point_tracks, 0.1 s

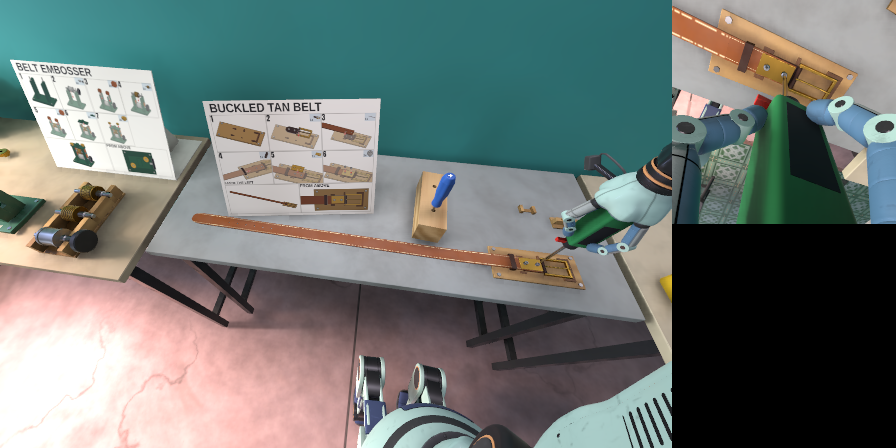R 506 20 517, 2 57 82, 97 19 -15, 38, tips 0 -22 145, 25 13 146, -26 14 146. Base. Head 9 57. Camera 607, 0 -54 -84
0: (638.5, 193.8, 0.418)
1: (565.8, 229.8, 0.521)
2: (597.3, 235.3, 0.512)
3: (0.000, -0.022, 0.145)
4: (0.025, 0.013, 0.146)
5: (-0.026, 0.014, 0.146)
base: (0.000, 0.000, 0.000)
head: (0.148, 1.000)

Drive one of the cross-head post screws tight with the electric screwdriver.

0: (636.2, 195.4, 0.421)
1: (568.4, 231.5, 0.523)
2: (591.5, 235.6, 0.517)
3: (0.000, -0.001, 0.134)
4: (-0.007, -0.004, 0.127)
5: (0.006, -0.002, 0.127)
